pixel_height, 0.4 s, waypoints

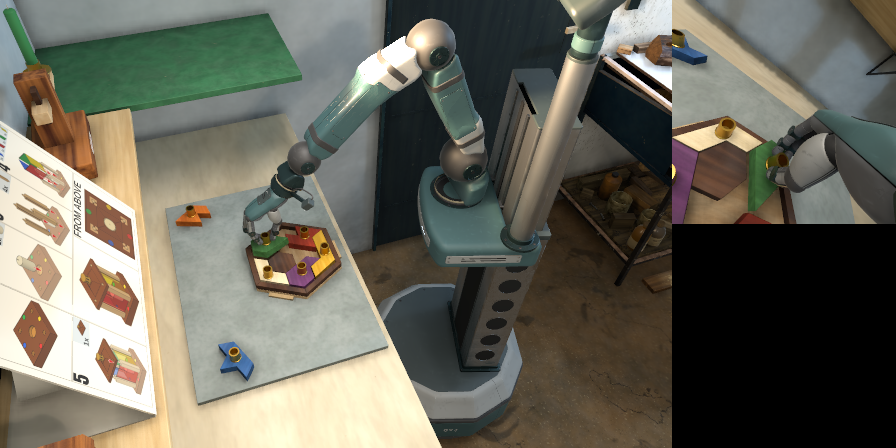R -182 976 899, 2 100 -5, -98 1 -18, 15, tips 16 31 124, 24 61 126, 6 61 125. Base. Camera 1058, -1 72 69, 100 1 0

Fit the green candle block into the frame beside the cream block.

R265242062499500500485t502512497i499493498m500495498 B500500500
